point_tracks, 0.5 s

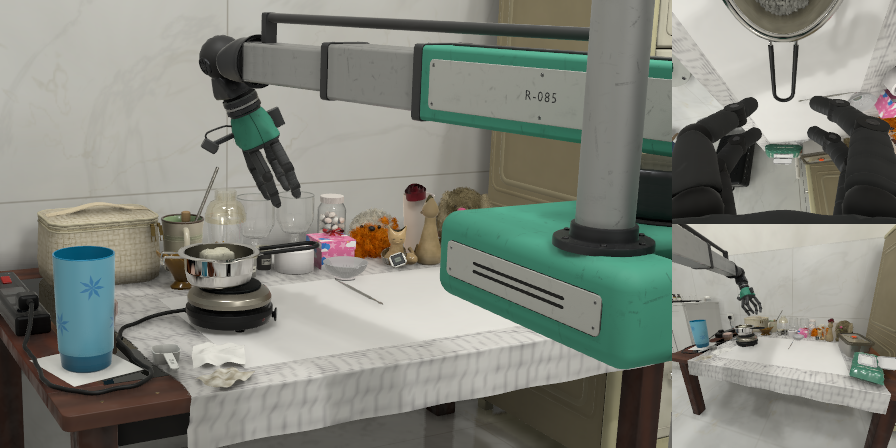R -95 -56 1774, 37 88 31, -29 -21 93, 51, tips 19 -33 146, 18 34 146, -18 34 147, -18 -34 146. Camera 552, 3 -98 -21
0: (251.5, 126.6, 1.737)
1: (284.5, 194.1, 1.741)
2: (274.6, 186.6, 1.807)
3: (0.019, -0.033, 0.146)
4: (0.018, 0.034, 0.146)
5: (-0.018, 0.034, 0.147)
6: (-0.018, -0.034, 0.146)

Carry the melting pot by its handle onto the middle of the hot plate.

done
